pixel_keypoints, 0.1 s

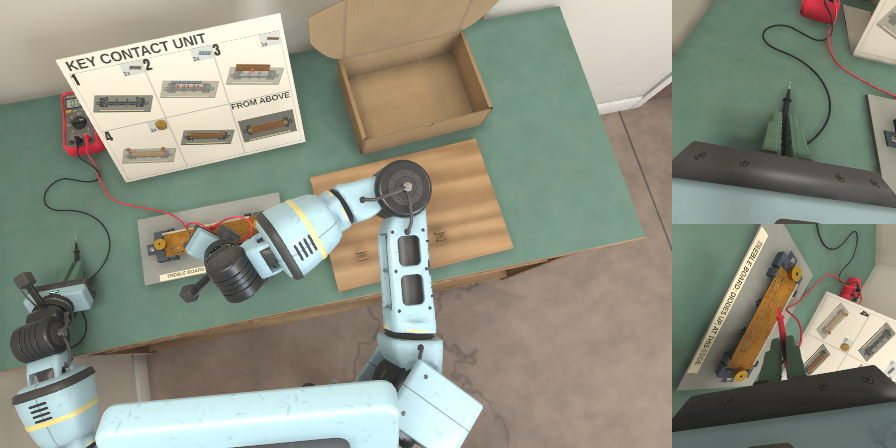R -256 23 956, -44 -28 85, -73 -44 -52, 8. L -561 95 1036, -15 -54 83, 98 -18 6, 8. Base. Camera 1049, 1 -24 -97

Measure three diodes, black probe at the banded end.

R386546500375519498367512502 L219629489244573492235575493 B500500500
